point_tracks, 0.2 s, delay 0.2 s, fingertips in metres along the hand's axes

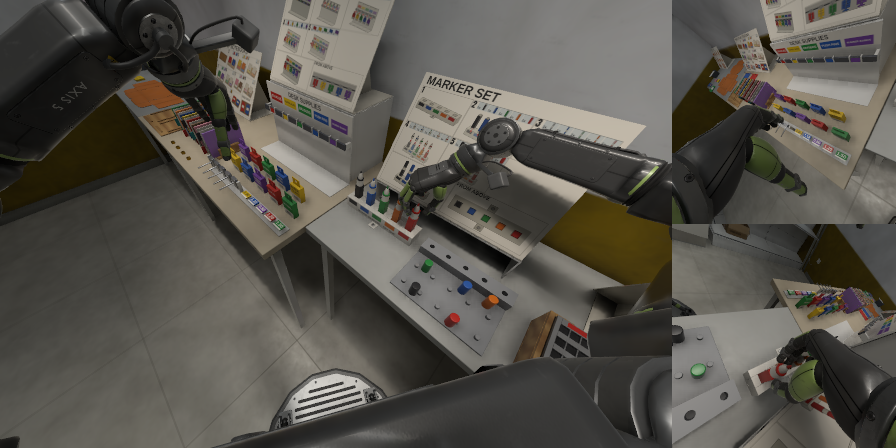R 210 -36 578, 0 66 75, -99 -12 11, 27, tips 15 26 124, 23 68 125, 6 68 125, -10 40 66, -21 39 59. L -212 -171 444, 0 66 75, 21 74 -64, 96, tips 15 12 123, 21 -106 124, 4 -106 125, -13 -107 122, -28 -104 102. Base. Camera 524, 0 -66 -75
0: (431.3, 170.0, 0.488)
1: (426.0, 210.0, 0.576)
2: (407.2, 207.9, 0.581)
3 thumb: (0.015, 0.026, 0.124)
4 index: (0.023, 0.068, 0.125)
5 middle: (0.006, 0.068, 0.125)
6 ring: (-0.010, 0.040, 0.066)
7 little: (-0.021, 0.039, 0.059)
10: (200.9, 65.2, 0.354)
11: (225.2, 152.6, 0.407)
12: (230.6, 123.8, 0.482)
13 thumb: (0.015, 0.012, 0.123)
14 index: (0.021, -0.106, 0.124)
15 middle: (0.004, -0.106, 0.125)
16 ring: (-0.013, -0.107, 0.122)
17 little: (-0.028, -0.104, 0.102)
base: (0.000, 0.000, 0.000)

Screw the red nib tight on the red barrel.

0: (430.4, 170.2, 0.489)
1: (421.2, 204.7, 0.589)
2: (410.2, 213.3, 0.569)
3 thumb: (0.015, 0.025, 0.124)
5 middle: (0.006, 0.069, 0.125)
7 little: (-0.022, 0.040, 0.059)
10: (200.6, 65.7, 0.355)
11: (225.0, 152.9, 0.408)
12: (230.4, 124.1, 0.483)
